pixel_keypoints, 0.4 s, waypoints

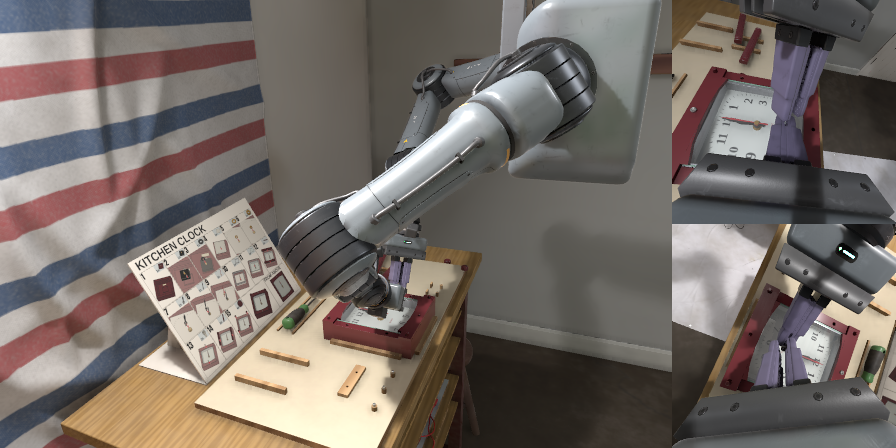R 140 148 1152, -15 99 -6, -97 -16 -19, 11. L 131 176 1140, 39 29 87, 90 11 -43, 2. Base. Camera 697, -6 -93 -37

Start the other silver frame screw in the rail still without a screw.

R567518500564595499556594501 L540601500564617497549613503
